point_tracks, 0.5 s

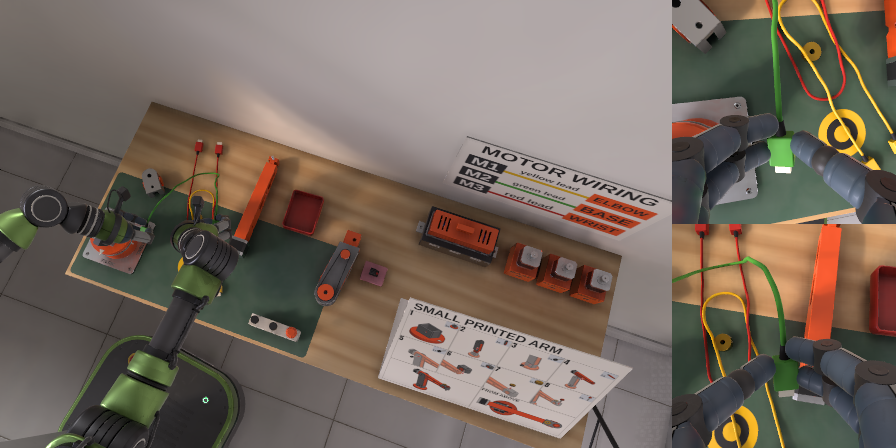R -269 -2 1194, 12 -25 96, 99 8 -10, 10, tips 0 -14 145, 12 10 147, -12 15 147. L -430 11 1206, 24 5 97, 85 47 -24, 10, tips 0 13 144, 12 -12 145, -12 -16 147. Base. Camera 1285, -1 -28 -96
0: (193.2, 236.7, 1.078)
1: (206.8, 221.4, 1.195)
2: (219.8, 222.4, 1.192)
3: (0.000, -0.014, 0.145)
4: (0.012, 0.010, 0.147)
5: (-0.012, 0.015, 0.147)
10: (107.3, 225.4, 1.090)
11: (147.4, 231.2, 1.203)
12: (137.2, 224.9, 1.210)
13: (0.000, 0.013, 0.144)
14: (0.012, -0.012, 0.145)
15: (-0.012, -0.016, 0.147)
base: (0.000, 0.000, 0.000)

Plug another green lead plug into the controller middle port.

0: (191.0, 205.5, 1.062)
1: (206.4, 191.9, 1.178)
2: (215.3, 192.0, 1.176)
3: (0.000, -0.003, 0.141)
4: (0.012, 0.000, 0.143)
5: (-0.012, 0.005, 0.144)
10: (97.6, 180.0, 1.077)
11: (140.8, 180.3, 1.188)
12: (134.4, 174.8, 1.191)
13: (0.000, 0.005, 0.141)
14: (0.012, -0.009, 0.144)
15: (-0.012, -0.005, 0.143)
